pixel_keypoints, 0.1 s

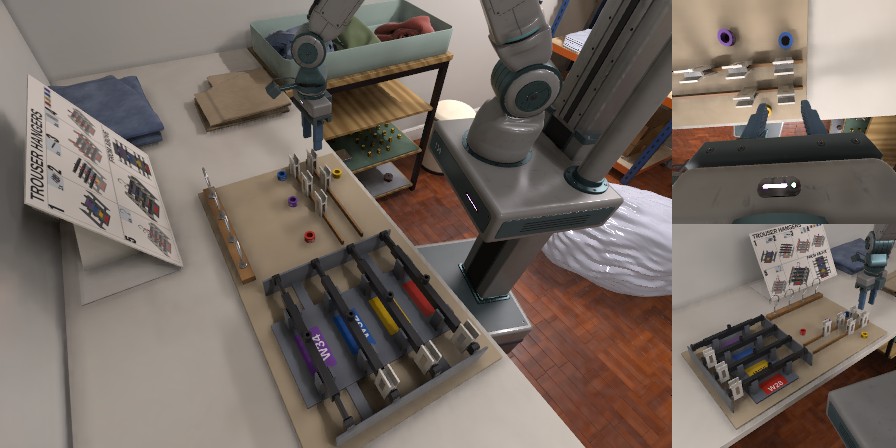R -59 -211 898, -3 67 74, -48 -66 58, 48. Base. Camera 647, 4 -66 -75

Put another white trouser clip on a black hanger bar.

R475314517482391516470369515 B500500500
